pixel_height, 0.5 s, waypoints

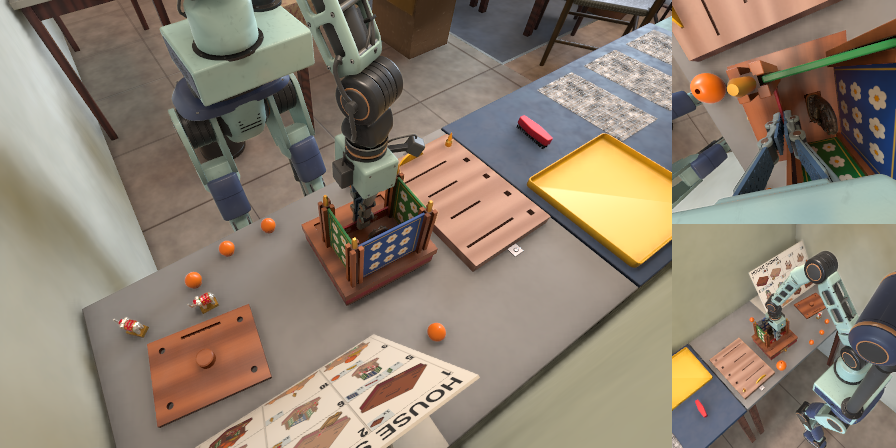R 28 568 419, -2 100 2, 48 2 -88, 3. Base. Camera 629, -3 81 58, 100 4 0

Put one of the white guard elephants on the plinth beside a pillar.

R360216061500500500512
